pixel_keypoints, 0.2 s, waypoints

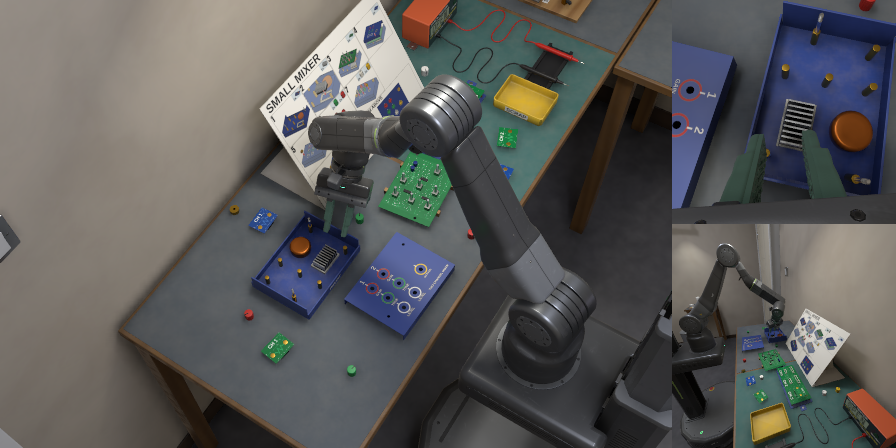R 0 9 1832, -17 88 45, -96 -26 14, 28. Base. Camera 1652, -6 -53 -85

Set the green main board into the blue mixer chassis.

R509425494519497504497497501 B500500500
